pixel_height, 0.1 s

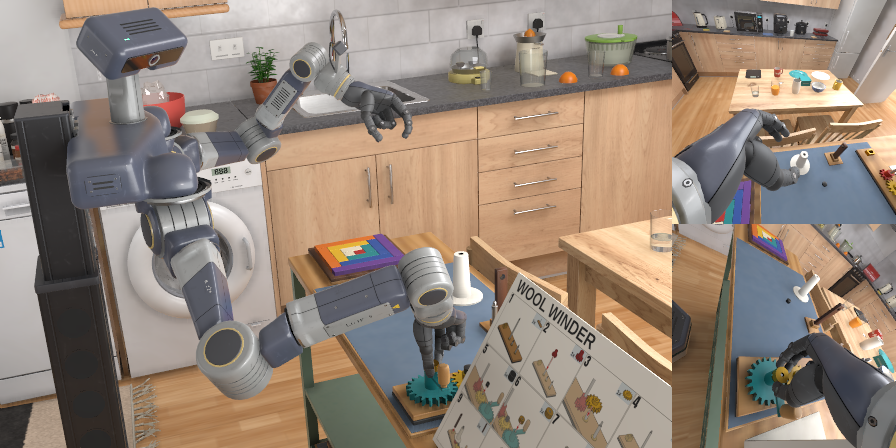R 108 695 1172, -1 100 -1, 27 1 96, 20, tips 15 29 124, 24 64 125, 6 64 125, -10 40 65, -21 39 59. L 87 424 1657, 27 76 -59, -91 0 -42, 50, tips 15 -15 124, 24 -79 125, 6 -80 125, -10 -40 66, -22 -39 59. Base. Camera 782, -3 35 94, 100 7 0

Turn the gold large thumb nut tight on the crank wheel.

R430362088501555499484t502513496i499495499m500494497r500500498l501500497 L391132359500500500499t500500500r500500500l500500499 B500500500
